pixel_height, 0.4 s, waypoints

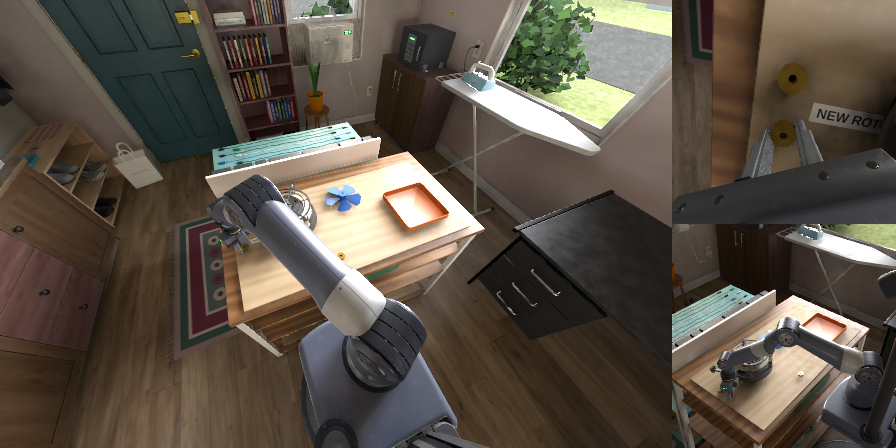R -367 767 481, 0 100 -1, 64 1 77, 29. Base. Head -22 52. Camera 796, 0 79 62, 100 0 0

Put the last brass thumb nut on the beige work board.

R244246027500500500516 E501499
